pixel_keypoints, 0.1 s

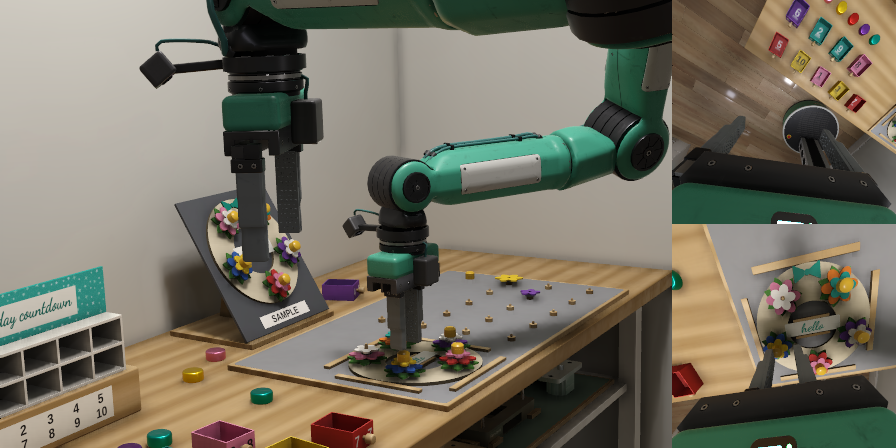R 94 152 1453, 4 98 18, 58 -17 80, 29. L -54 7 927, 4 98 18, 19 -19 96, 110. Base. Camera 483, -4 -98 -18

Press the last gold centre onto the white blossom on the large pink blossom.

R572529526564662525584648527 L430302501454490500418534500 B500500500
